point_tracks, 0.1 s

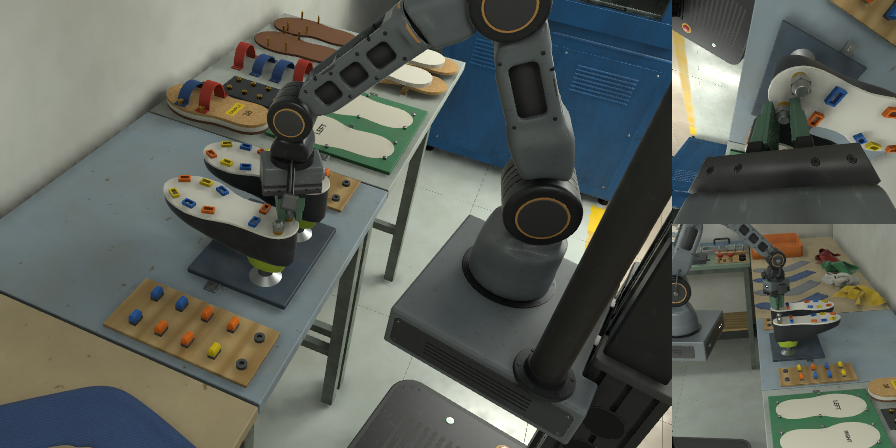R -80 -25 1035, -9 76 64, -97 6 -22, 17. Base. Camera 830, 10 -75 -65
0: (291.4, 148.7, 0.958)
1: (298.7, 207.5, 1.039)
2: (277.0, 208.8, 1.031)
base: (0.000, 0.000, 0.000)

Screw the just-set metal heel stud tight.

0: (291.4, 148.9, 0.957)
1: (293.6, 209.4, 1.034)
2: (282.3, 206.8, 1.036)
